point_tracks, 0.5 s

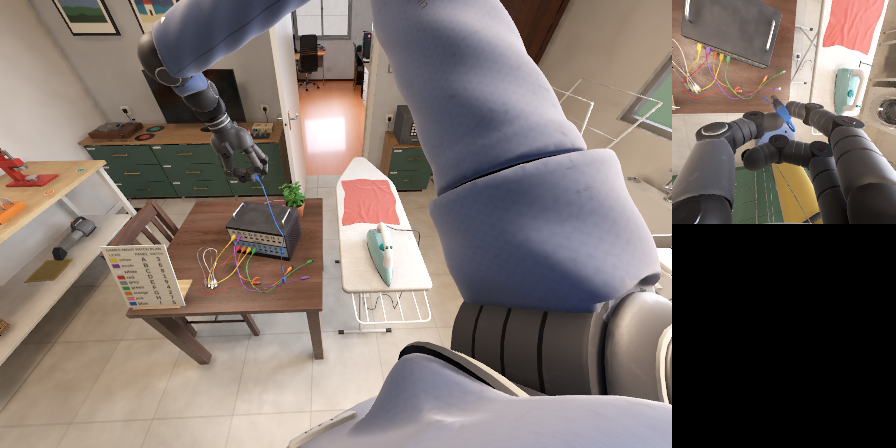R -258 -147 757, 24 61 75, 97 -21 -14, 0, tips 0 -12 166, 15 11 174, -15 -25 119. Base. Camera 1736, 0 -72 -69
0: (233.3, 144.9, 0.667)
1: (251.6, 177.9, 0.758)
2: (257.4, 176.4, 0.756)
3: (0.000, -0.012, 0.166)
4: (0.015, 0.011, 0.174)
5: (-0.015, -0.025, 0.119)
base: (0.000, 0.000, 0.000)

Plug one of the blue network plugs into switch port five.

0: (258.5, 137.7, 0.643)
1: (272.9, 171.6, 0.739)
2: (278.7, 168.9, 0.741)
3: (0.000, -0.005, 0.163)
4: (0.015, -0.004, 0.168)
